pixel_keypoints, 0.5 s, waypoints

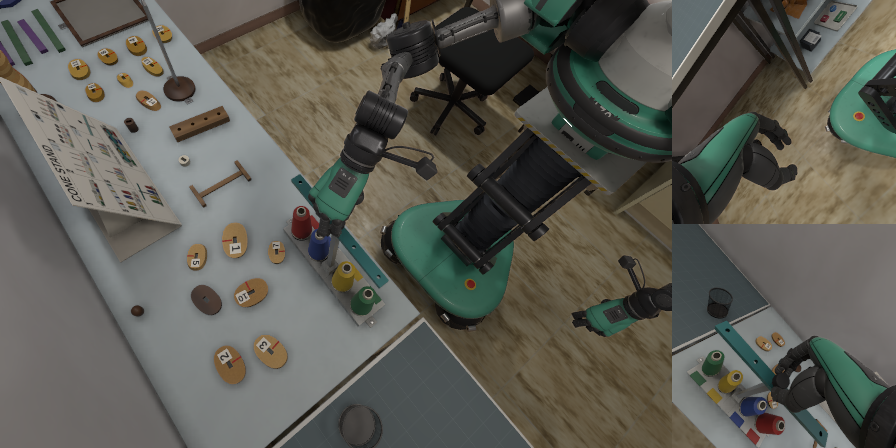R 5 -1 699, -7 40 91, -58 73 -36, 19, tips 15 27 125, 23 60 126, 6 61 126, -10 43 56, -22 41 51. L 688 246 1024, 23 26 94, 89 -45 -9, 30, tips 15 -24 124, 24 -69 125, 7 -69 126, -10 -40 66, -22 -39 59. Base. Camera 1698, 7 -41 -91

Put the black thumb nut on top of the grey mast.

R507452504512492501491504506t500499500i500501500m500501500r500499500l501499501 L768629500758625500738639500t500500500i500500500m500500500r500500500l500500500 B500500500
